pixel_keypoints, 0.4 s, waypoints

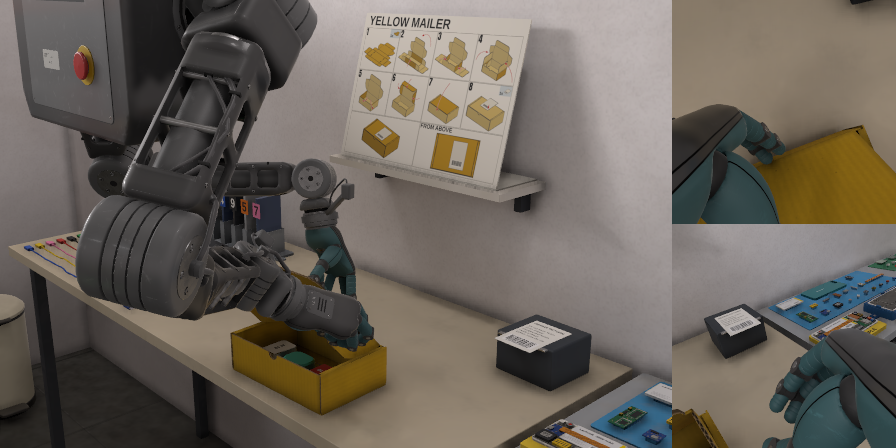R 9 168 1282, 13 55 83, 98 4 -19, 21, tips 15 29 124, 24 65 125, 7 65 125, -10 40 66. L -15 138 1466, -23 85 -48, -53 -52 -67, 96, tips 15 13 123, 24 -106 124, 7 -106 125, -10 -40 66. Base. Camera 1440, -1 -96 -29

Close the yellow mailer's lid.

R501604494492668488511666495t500504500i500492500m500492500r500500500 L491530482462619494505640498t499496500i500500500m500500500r500500499 B500500500
